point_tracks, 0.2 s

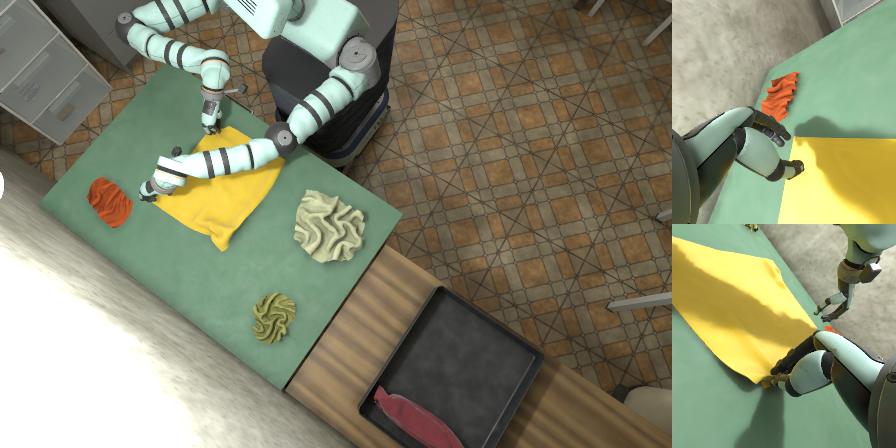R -359 -285 1339, -1 29 96, -42 87 -27, 0, tips 11 31 104, 18 40 105, 6 42 105. L -500 -83 1264, 1 24 97, 98 -18 3, 32, tips 13 -17 104, 18 -62 105, 3 -62 105. Base. Camera 1245, -1 -25 -97
0: (205.8, 107.3, 1.225)
1: (218.0, 126.1, 1.342)
2: (214.7, 131.4, 1.337)
3: (0.011, 0.031, 0.104)
4: (0.018, 0.040, 0.105)
5: (0.006, 0.042, 0.105)
10: (141.9, 179.9, 1.148)
11: (169.3, 192.2, 1.265)
12: (151.2, 195.4, 1.264)
13: (0.013, -0.017, 0.104)
14: (0.018, -0.062, 0.105)
15: (0.003, -0.062, 0.105)
base: (0.000, 0.000, 0.000)

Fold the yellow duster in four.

0: (205.8, 107.2, 1.225)
1: (218.0, 126.1, 1.342)
2: (214.8, 131.4, 1.337)
3: (0.017, 0.063, 0.086)
4: (0.015, 0.018, 0.092)
5: (0.004, 0.031, 0.098)
10: (142.3, 181.8, 1.159)
11: (169.3, 194.1, 1.276)
12: (151.3, 197.4, 1.274)
14: (0.017, -0.062, 0.105)
15: (0.003, -0.061, 0.105)
